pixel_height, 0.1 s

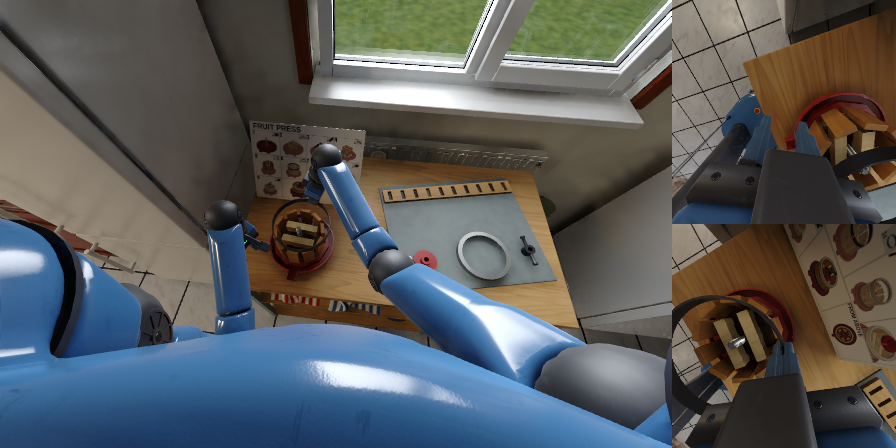R -74 713 476, -23 97 10, 38 -1 92, 3. L -270 742 303, -5 100 2, 57 2 82, 36. Base. Camera 910, 0 88 48, 100 0 0

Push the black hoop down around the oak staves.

R310202174500500501497 L255249175504483496501
